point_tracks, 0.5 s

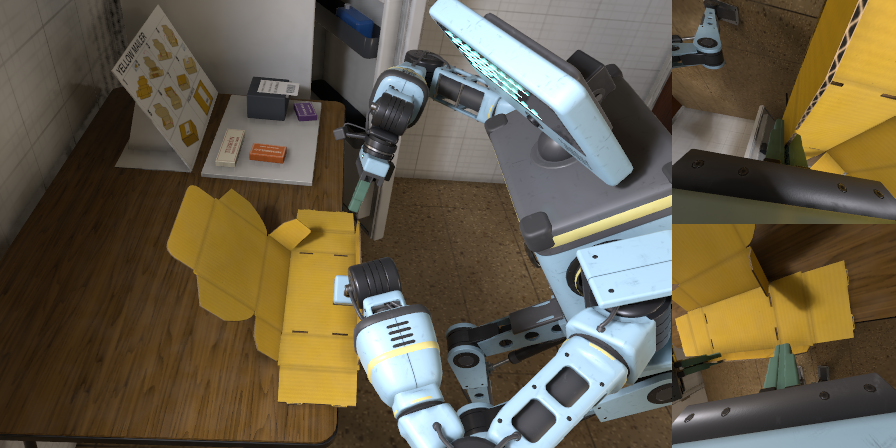R 40 -40 1161, -35 86 36, -5 -40 92, 0. L 46 144 1043, -7 25 96, -100 -7 -5, 2. Base. Camera 1577, 8 -75 -65
0: (375.1, 153.1, 1.118)
1: (354.2, 205.9, 1.152)
2: (353.5, 202.5, 1.170)
10: (366.4, 289.5, 0.927)
11: (353.0, 297.6, 1.043)
12: (364.6, 298.4, 1.044)
base: (0.000, 0.000, 0.000)

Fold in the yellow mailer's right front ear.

0: (384.3, 171.4, 1.146)
1: (371.4, 224.5, 1.182)
2: (370.7, 220.9, 1.201)
10: (365.9, 289.7, 0.928)
11: (353.6, 298.0, 1.043)
12: (363.9, 298.6, 1.044)
